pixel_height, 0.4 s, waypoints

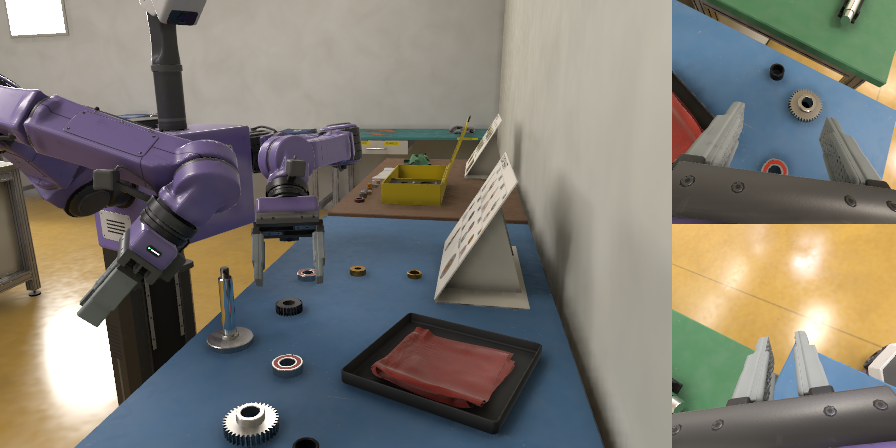R -301 264 593, -66 71 -24, -34 0 94, 24. L -75 279 730, 5 71 -70, -100 0 -7, 78. Base. Camera 466, -1 27 96, 100 2 0

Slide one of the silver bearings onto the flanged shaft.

R094306202 L286341051499500500500 B500500500
